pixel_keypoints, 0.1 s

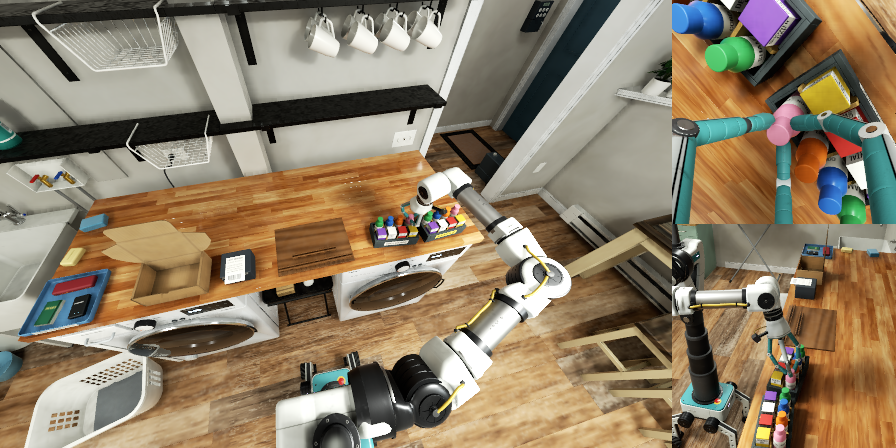R 337 -29 1003, 8 30 95, -85 52 -9, 18, tips 0 -17 198, 10 7 198, -15 8 198. Camera 1935, -1 -59 -80

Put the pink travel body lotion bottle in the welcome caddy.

R581474501576487500571491502t500508498i495497498m510491496
